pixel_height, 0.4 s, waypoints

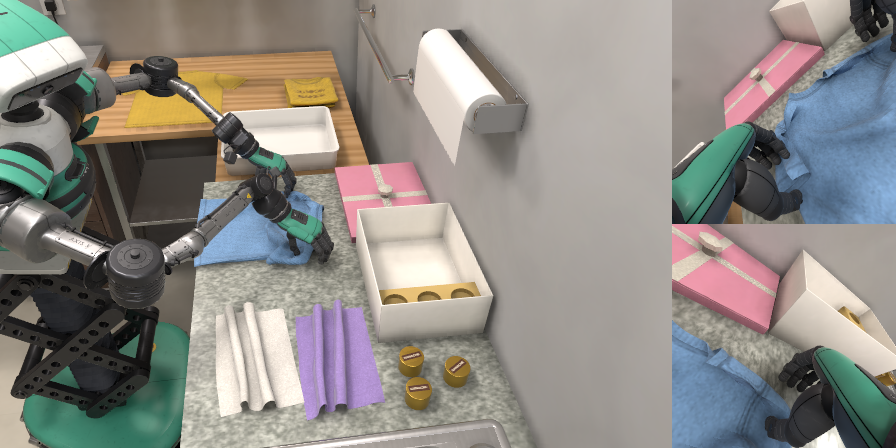R -59 869 941, 4 100 0, 99 -4 -12, 47, tips 15 15 124, 21 78 125, 4 77 126, -13 78 122, -28 80 109. L -162 869 1179, 3 100 0, -100 3 1, 42, tips 15 -18 125, 21 -75 126, 4 -75 125, -12 -75 122, -28 -78 109. Base. Camera 890, 0 64 77, 100 0 0

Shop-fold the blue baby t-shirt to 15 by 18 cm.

R309252017500500500501t500500500i500500500m500500500r500500500l500499500 L275193017500500500501t500500500i501500500m500501500r500500500l500500500 B500500500
